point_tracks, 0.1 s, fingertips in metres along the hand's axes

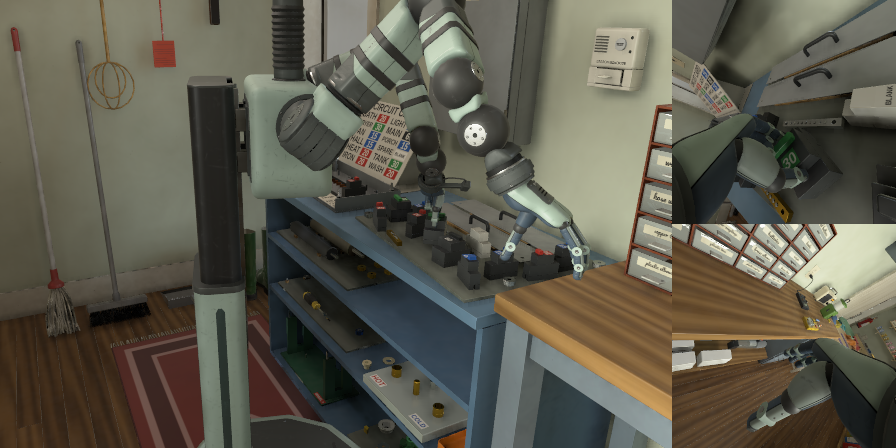R 288 52 817, -1 94 33, 88 17 -44, 81, tips 13 -10 103, 18 89 104, 3 90 105, -11 90 102. L 256 -9 1495, -1 94 33, -25 32 -91, 24, tips 12 -13 104, 14 -62 105, 5 -36 55, -9 -34 50. Base. Camera 566, 1 -94 -33
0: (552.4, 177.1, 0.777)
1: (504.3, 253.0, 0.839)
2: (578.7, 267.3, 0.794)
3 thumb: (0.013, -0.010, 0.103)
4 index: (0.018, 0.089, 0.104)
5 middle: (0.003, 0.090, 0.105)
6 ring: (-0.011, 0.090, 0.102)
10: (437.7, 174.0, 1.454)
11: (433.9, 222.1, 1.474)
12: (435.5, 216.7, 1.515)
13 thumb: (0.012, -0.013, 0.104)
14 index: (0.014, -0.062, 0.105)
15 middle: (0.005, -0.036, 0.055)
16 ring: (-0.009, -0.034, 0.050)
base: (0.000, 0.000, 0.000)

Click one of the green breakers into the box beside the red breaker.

0: (552.0, 177.0, 0.777)
1: (504.0, 253.0, 0.839)
2: (578.4, 267.2, 0.794)
10: (438.0, 155.3, 1.450)
11: (434.2, 202.9, 1.477)
12: (435.5, 199.7, 1.503)
13 thumb: (0.018, -0.055, 0.087)
14 index: (0.018, -0.023, 0.086)
15 middle: (0.005, -0.037, 0.053)
16 ring: (-0.009, -0.035, 0.049)
